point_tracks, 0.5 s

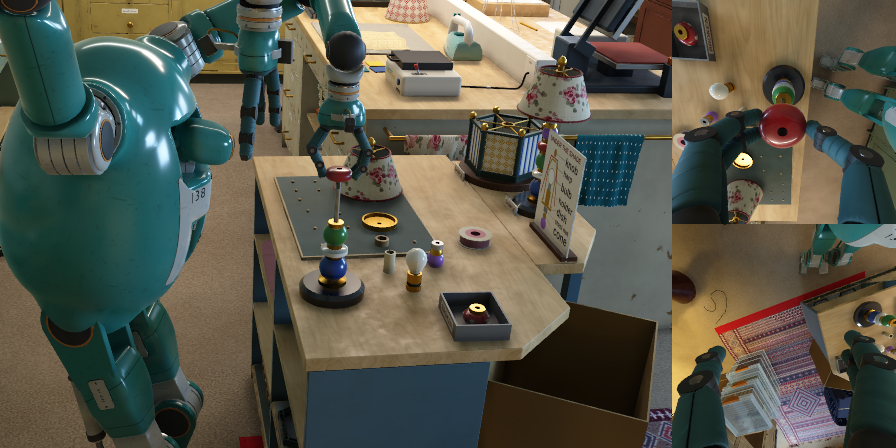R -110 -130 1219, -5 91 42, 12 -41 90, 126, tips 0 -75 146, 12 74 147, -12 74 147. L 5 -105 1689, -6 90 42, -99 1 -15, 46, tips 0 32 145, 12 -31 146, -12 -31 147. Base. Camera 1651, 6 -91 -42
0: (257.8, 45.6, 1.169)
1: (245.3, 147.7, 1.153)
2: (266.3, 114.9, 1.285)
3: (0.000, -0.075, 0.146)
4: (0.012, 0.074, 0.147)
5: (-0.012, 0.074, 0.147)
10: (341.3, 109.8, 1.638)
11: (320.9, 169.0, 1.684)
12: (354.3, 169.0, 1.694)
13: (0.000, 0.032, 0.145)
14: (0.012, -0.031, 0.146)
15: (-0.012, -0.031, 0.147)
base: (0.000, 0.000, 0.000)

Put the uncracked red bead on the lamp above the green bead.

0: (257.8, 45.6, 1.169)
1: (245.2, 147.7, 1.153)
2: (266.2, 114.9, 1.285)
10: (339.5, 135.8, 1.660)
11: (323.2, 193.6, 1.707)
12: (348.7, 193.5, 1.715)
13: (0.000, 0.019, 0.142)
14: (0.012, -0.021, 0.144)
15: (-0.012, -0.021, 0.145)
